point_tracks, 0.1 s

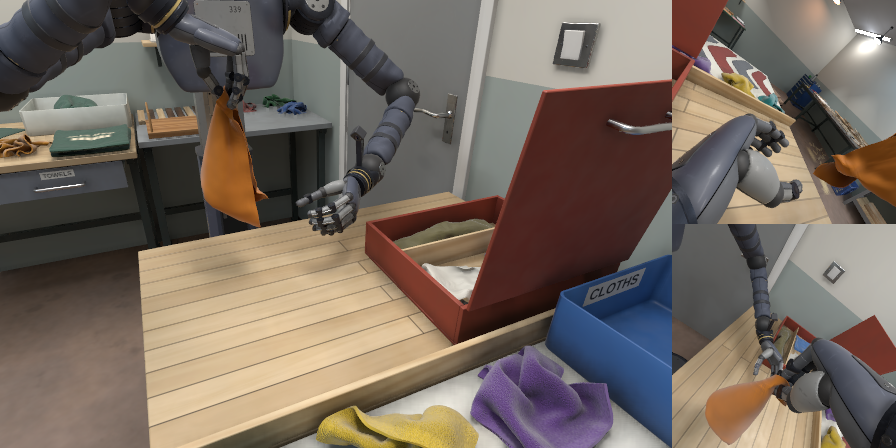R -181 -209 684, 6 83 55, 89 -29 34, 0, tips 15 42 124, 22 51 126, 5 49 127, -13 47 122, -28 49 109. L -54 -30 814, -89 34 -29, -42 -42 80, 48, tips 15 -15 124, 21 -79 126, 4 -78 125, -12 -79 122, -27 -80 109. Base. Camera 1304, 1 -89 -46
0: (210.0, 17.5, 0.617)
1: (220.2, 98.6, 0.680)
2: (232.0, 96.4, 0.687)
3: (0.015, 0.042, 0.124)
4: (0.022, 0.051, 0.126)
5: (0.005, 0.049, 0.127)
6: (-0.013, 0.047, 0.122)
7: (-0.028, 0.049, 0.109)
10: (361.1, 188.8, 0.849)
11: (301.8, 201.3, 0.841)
12: (314.5, 214.9, 0.786)
13: (0.015, -0.015, 0.124)
14: (0.021, -0.079, 0.126)
15: (0.004, -0.078, 0.125)
16: (-0.012, -0.079, 0.122)
17: (-0.027, -0.080, 0.109)
base: (0.000, 0.000, 0.000)

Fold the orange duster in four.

0: (210.0, 17.4, 0.617)
1: (220.2, 98.5, 0.680)
2: (232.1, 96.3, 0.687)
3: (0.020, 0.076, 0.105)
4: (0.018, 0.030, 0.116)
5: (0.005, 0.037, 0.120)
6: (-0.013, 0.048, 0.122)
10: (356.4, 190.9, 0.846)
11: (296.6, 202.5, 0.838)
12: (309.1, 216.2, 0.783)
13: (0.015, -0.014, 0.124)
14: (0.021, -0.079, 0.125)
15: (0.003, -0.079, 0.125)
16: (-0.013, -0.078, 0.122)
17: (-0.027, -0.081, 0.109)
